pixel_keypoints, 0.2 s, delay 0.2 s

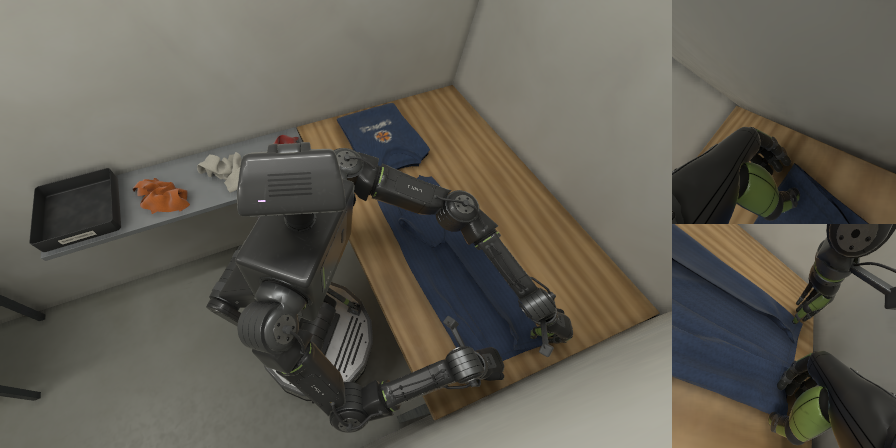R 384 387 957, 0 54 84, 97 -19 12, 30, tips 15 24 124, 21 69 125, 4 70 125, -12 70 121, -28 72 109. L 592 324 992, 1 53 85, -99 -12 9, 30, tips 15 -24 125, 21 -70 125, 4 -69 126, -13 -69 122, -27 -72 110. Base. Camera 1042, -1 -53 -84

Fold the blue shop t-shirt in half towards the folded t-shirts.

R652693507626711506646703507t500500500i500500500m500500500r500500500l501501500 L725650506692666505713670505t500500500i500500501m500500500r500500500l500501500 B500500500
